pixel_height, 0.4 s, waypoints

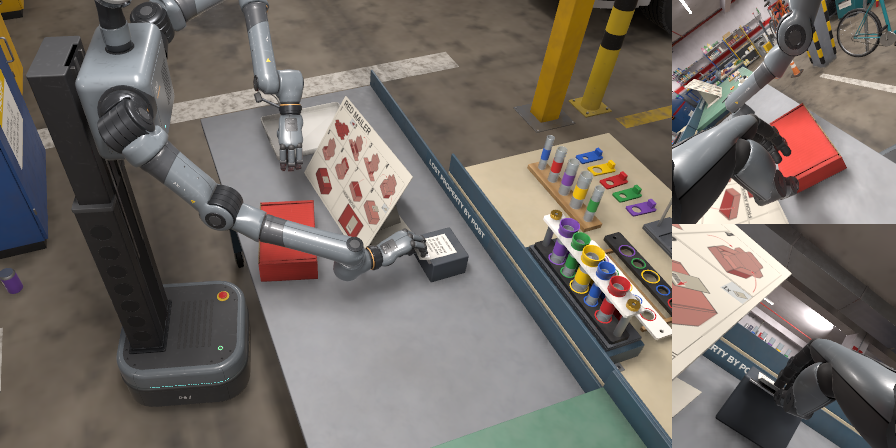R 218 1262 1145, 68 67 32, 62 -75 23, 0, tips 17 39 122, 24 53 124, 6 55 124, -13 52 120. L -148 1144 1378, -8 100 -1, -15 0 99, 30, tips 17 -24 123, 26 -70 124, 6 -70 125, -15 -70 121. Base. Camera 1353, 0 71 70, 100 0 0

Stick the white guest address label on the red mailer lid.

R410240131500500500500t501507498i499492498m500497499r500500500 L284160209500500500500t500501500i500500500m500499500r500500500 B500500500
